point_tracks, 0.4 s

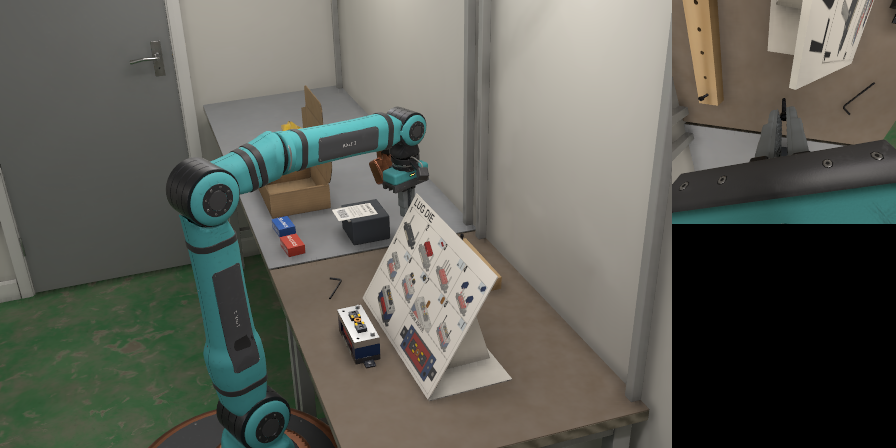R 177 -33 2043, 7 89 46, -79 33 -52, 8. Base. Camera 1108, -6 -89 -46
0: (404.5, 165.7, 1.988)
1: (410.1, 208.0, 2.050)
2: (401.7, 211.6, 2.036)
base: (0.000, 0.000, 0.000)

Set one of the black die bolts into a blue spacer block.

0: (367.7, 179.7, 1.924)
1: (372.6, 223.2, 1.985)
2: (367.8, 226.5, 1.971)
